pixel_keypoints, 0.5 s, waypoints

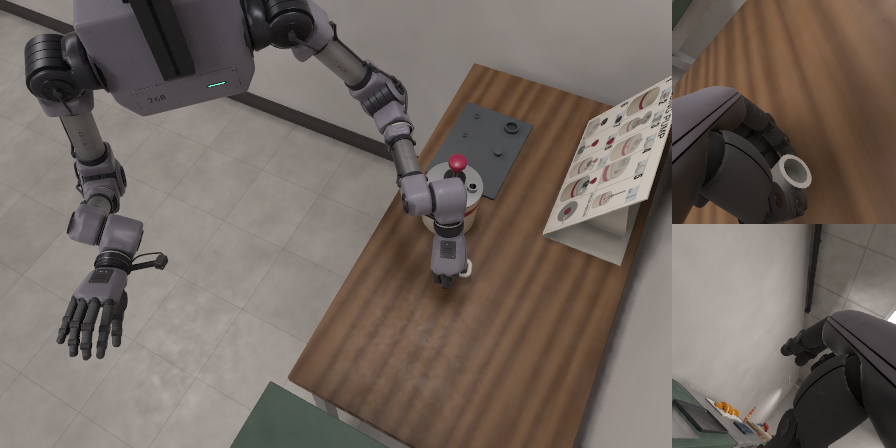R -401 212 966, -3 100 -7, 7 -6 -100, 96, tips 15 -12 123, 26 105 124, 5 106 125, -16 106 122, -40 102 103. L 264 111 1325, 31 38 87, 21 -92 33, 27, tips 15 -25 124, 22 -66 125, 5 -67 126, -12 -43 55, -28 -39 51. Base. Camera 1240, -7 -52 -85

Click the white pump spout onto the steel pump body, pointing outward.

R275577499281672500259688500 L601547496615576485606590493t502484496i499508498m500509497r500501501l500500500 B500500500
